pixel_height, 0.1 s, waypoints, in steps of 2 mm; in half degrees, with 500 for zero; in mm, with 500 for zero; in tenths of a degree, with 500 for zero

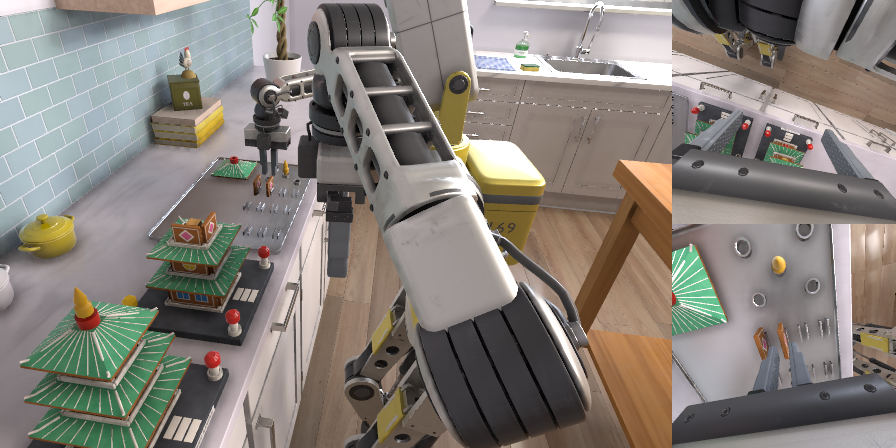R -161 526 1054, 0 100 0, 99 0 -15, 15. L 13 283 410, 0 100 0, -2 0 -100, 110. Base. Camera 1516, 2 55 84, 100 -4 0

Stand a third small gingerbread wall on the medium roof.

R268173488500500500500 L337232616 B500500500
